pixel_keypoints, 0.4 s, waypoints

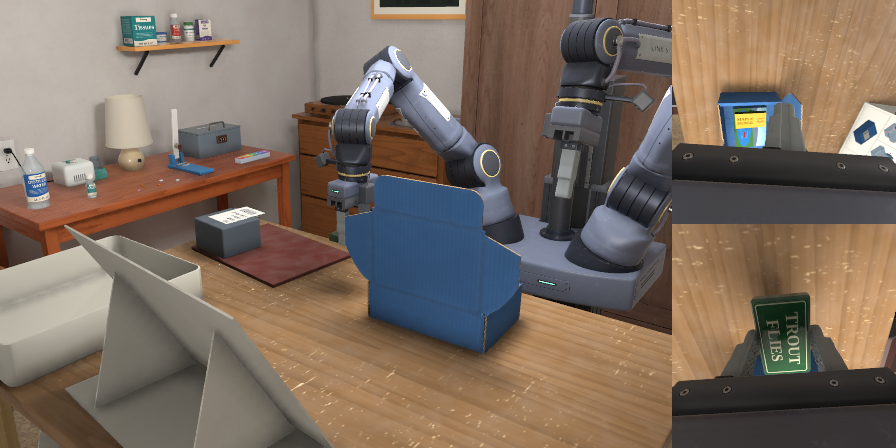R 36 23 1289, 1 94 33, 63 -26 73, 54. L 353 -53 973, -14 98 12, -58 2 -81, 0. Base. Camera 570, -1 -94 -33

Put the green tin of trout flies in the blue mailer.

R587460418575559420593542420 L740332500724448498728448501 B500500500
